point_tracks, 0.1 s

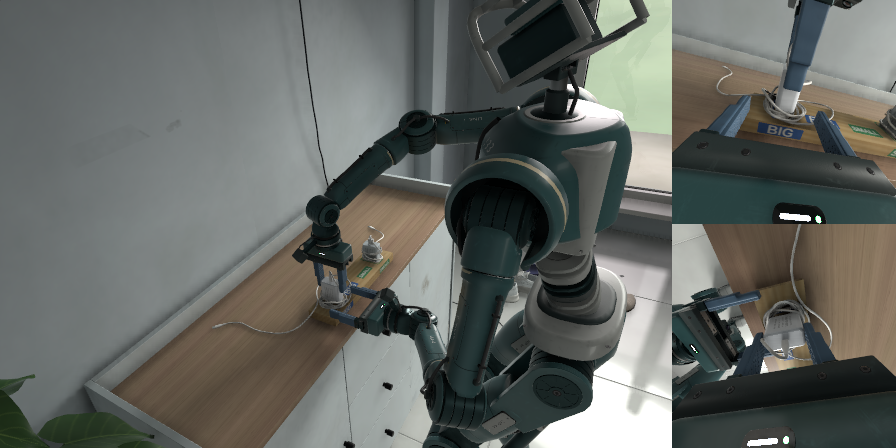R -10 148 1191, 9 85 52, -85 -21 49, 53. L 23 194 1195, -84 -19 51, 53 -48 70, 90. Base. Camera 809, -8 -86 -50
0: (325.8, 242.6, 1.128)
1: (343.3, 286.4, 1.173)
2: (318.7, 278.6, 1.208)
10: (387.3, 314.5, 1.135)
11: (355.2, 288.2, 1.234)
12: (332.5, 314.3, 1.157)
base: (0.000, 0.000, 0.000)

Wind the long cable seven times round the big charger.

0: (325.8, 242.9, 1.128)
1: (341.7, 286.2, 1.176)
2: (320.0, 279.2, 1.206)
10: (385.9, 314.7, 1.137)
11: (354.0, 288.5, 1.236)
12: (331.2, 314.5, 1.159)
